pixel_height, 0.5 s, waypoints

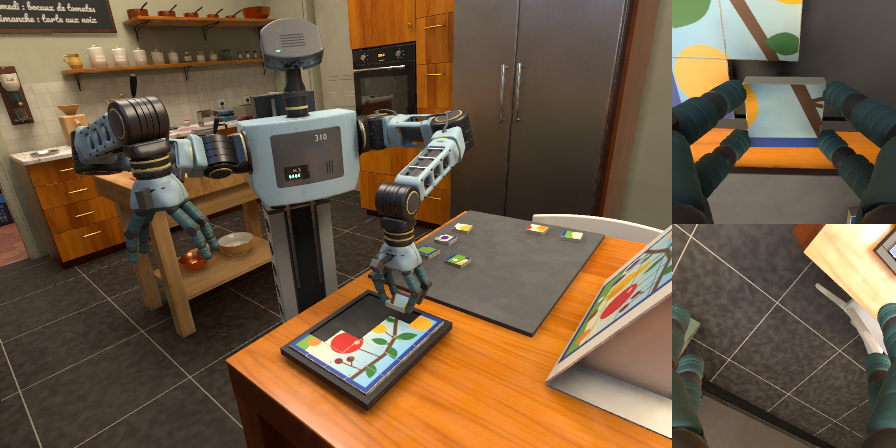R -308 266 625, 0 100 1, 100 0 -7, 112, tips 19 -66 131, 19 66 131, -19 66 131, -19 -66 131. L 100 465 729, 1 100 0, -74 0 68, 45, tips 19 31 131, 19 -30 131, -19 -30 131, -19 31 131. Base. Camera 526, -3 36 93, 100 9 0

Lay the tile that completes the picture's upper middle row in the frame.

Ri500500500m500500500r500500500 L399301051500503500485t500492499i500513497m500513497r500487497 B500500500
